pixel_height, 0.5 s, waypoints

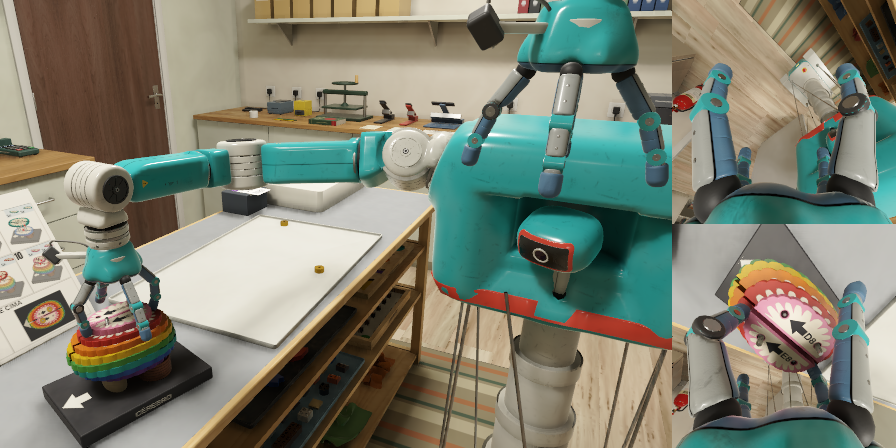R -337 404 666, 0 100 1, 67 -1 74, 90, tips 0 -53 123, 80 0 121, 0 50 123, -77 0 122. L 190 92 405, 0 100 0, -89 0 45, 126, tips 0 73 123, 73 0 123, 0 -73 123, -73 0 123. Base. Camera 550, 0 35 94, 100 -1 0

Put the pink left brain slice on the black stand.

R121315146500500500517t500494500i510500494m500510500r489500494 L556162457 B500500500
